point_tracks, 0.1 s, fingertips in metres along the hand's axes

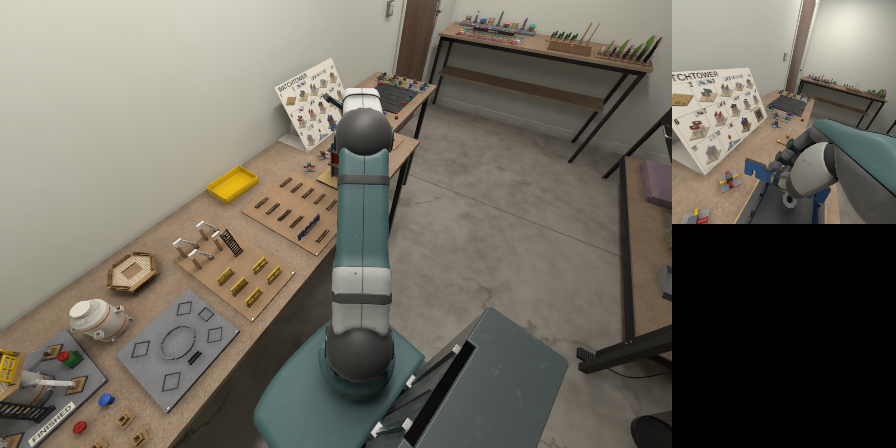R 27 -358 973, -39 32 86, 55 -67 50, 0, tips 15 39 123, 23 52 125, 5 53 125. Base. Head -45 50. Camera 732, 0 -64 -77
0: (357.2, 103.1, 0.869)
1: (340.8, 127.6, 0.968)
2: (343.7, 125.0, 0.977)
3 thumb: (0.015, 0.039, 0.123)
4 index: (0.023, 0.052, 0.125)
5 middle: (0.005, 0.053, 0.125)
base: (0.000, 0.000, 0.000)
head: (-0.785, 0.874)

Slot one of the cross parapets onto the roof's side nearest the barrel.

0: (367.6, 101.4, 0.888)
1: (350.7, 125.1, 0.989)
2: (353.7, 122.6, 0.998)
3 thumb: (0.018, 0.059, 0.115)
4 index: (0.021, 0.041, 0.120)
5 middle: (0.005, 0.043, 0.119)
